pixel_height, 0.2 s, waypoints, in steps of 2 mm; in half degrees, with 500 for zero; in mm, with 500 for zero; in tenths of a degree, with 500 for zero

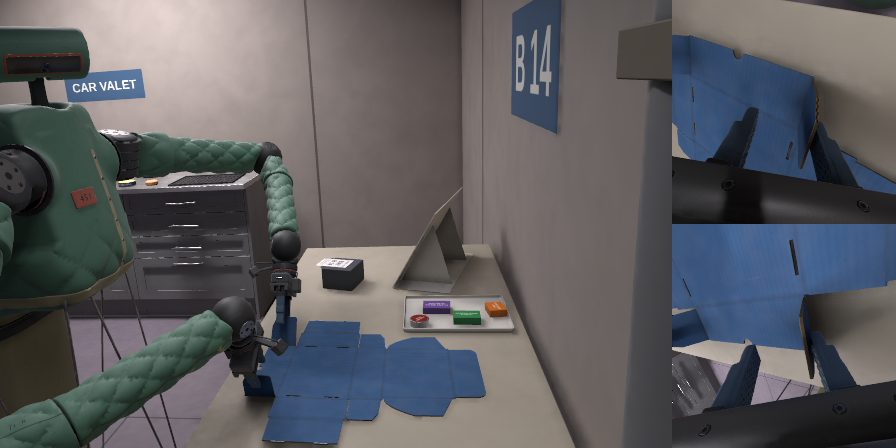R -217 620 1125, 7 85 53, -11 53 -84, 50. L -184 620 1384, -7 85 -53, 11 53 84, 50. Base. Camera 1497, -2 25 97, 100 7 0

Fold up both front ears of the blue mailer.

R263364432498500501474 L279333432502500501474 B500500500
